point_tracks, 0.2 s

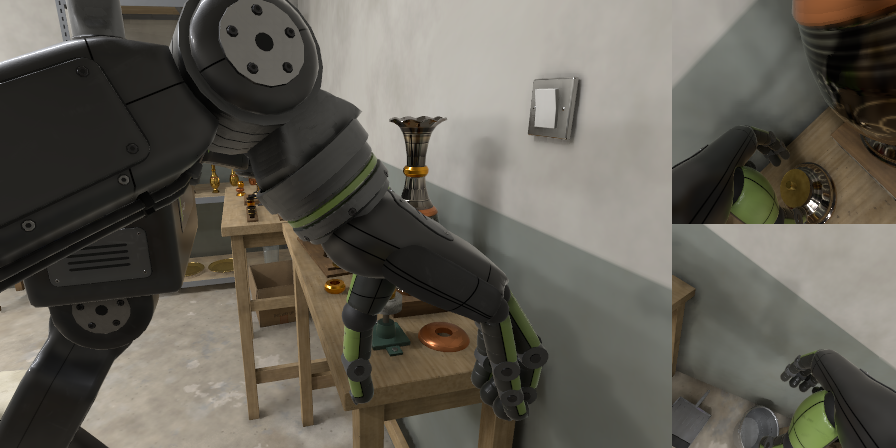R 60 105 283, 2 96 30, 100 -4 6, 69, tips 15 5 125, 21 89 126, 4 89 125, -12 90 122, -27 89 109. L 165 61 1021, 1 95 30, -100 3 -5, 58, tips 15 -10 124, 24 -83 125, 6 -83 125, -10 -40 66, -21 -39 60. Base. Camera 429, -2 -96 -30
0: (432.3, 206.8, 0.247)
1: (358.1, 382.7, 0.280)
2: (488.2, 374.8, 0.285)
3: (0.015, 0.005, 0.125)
4: (0.021, 0.089, 0.126)
5: (0.004, 0.089, 0.125)
6: (-0.012, 0.090, 0.122)
7: (-0.027, 0.089, 0.109)
10: (404.6, 200.0, 0.985)
11: (387.1, 248.4, 1.019)
12: (418.6, 247.3, 1.023)
13: (0.015, -0.010, 0.124)
14: (0.024, -0.083, 0.125)
15: (0.006, -0.083, 0.125)
16: (-0.010, -0.040, 0.066)
17: (-0.021, -0.039, 0.060)
base: (0.000, 0.000, 0.000)

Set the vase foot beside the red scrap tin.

0: (432.3, 206.7, 0.247)
1: (357.6, 382.6, 0.280)
2: (488.4, 374.7, 0.285)
7: (-0.028, 0.091, 0.108)
10: (404.4, 207.3, 0.990)
11: (387.0, 255.2, 1.023)
12: (418.3, 254.1, 1.027)
13: (0.015, -0.011, 0.124)
14: (0.024, -0.084, 0.125)
16: (-0.010, -0.041, 0.066)
